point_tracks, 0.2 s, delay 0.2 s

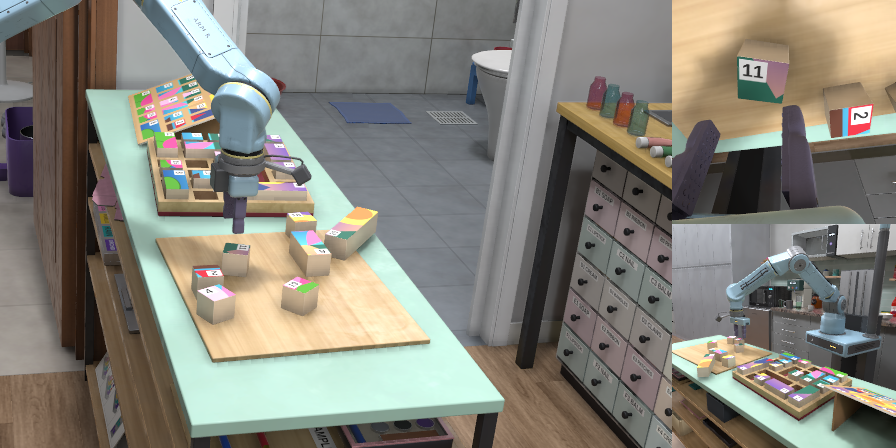R -149 0 1694, -10 92 39, 33 40 -86, 48. Base. Camera 763, 10 -92 -39
0: (241.6, 148.0, 1.647)
1: (231.0, 214.0, 1.723)
2: (242.2, 231.9, 1.665)
base: (0.000, 0.000, 0.000)

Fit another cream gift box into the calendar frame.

0: (241.1, 158.4, 1.649)
1: (237.8, 224.1, 1.726)
2: (234.2, 242.0, 1.664)
